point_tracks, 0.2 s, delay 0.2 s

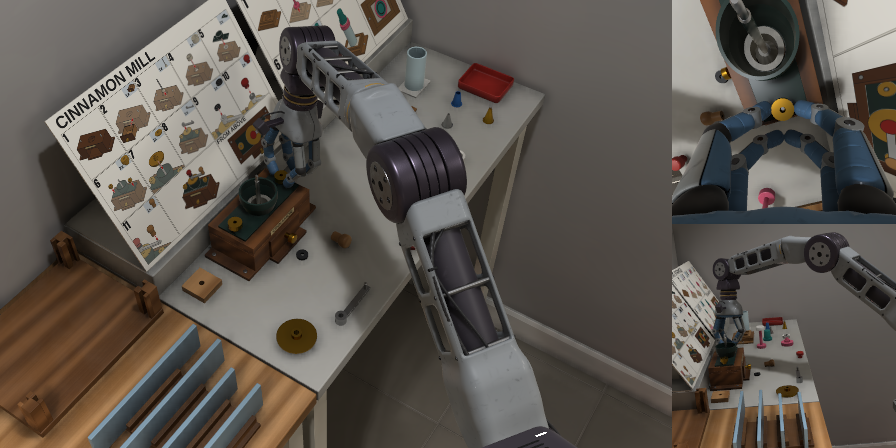R -86 -97 1550, -16 75 64, -65 -57 50, 23, tips 18 -20 147, 18 19 146, -18 7 143, -18 -8 143. Camera 1194, 1 -66 -75
0: (296.4, 115.2, 1.473)
1: (295.3, 176.2, 1.539)
2: (280.6, 163.5, 1.561)
3: (0.018, -0.020, 0.147)
4: (0.018, 0.019, 0.146)
5: (-0.018, 0.007, 0.143)
6: (-0.018, -0.008, 0.143)

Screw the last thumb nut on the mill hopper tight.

0: (275.8, 110.1, 1.483)
1: (292.9, 167.0, 1.556)
2: (265.9, 168.6, 1.553)
3: (0.018, -0.023, 0.146)
4: (0.018, 0.022, 0.146)
5: (-0.018, 0.014, 0.144)
6: (-0.018, -0.014, 0.144)
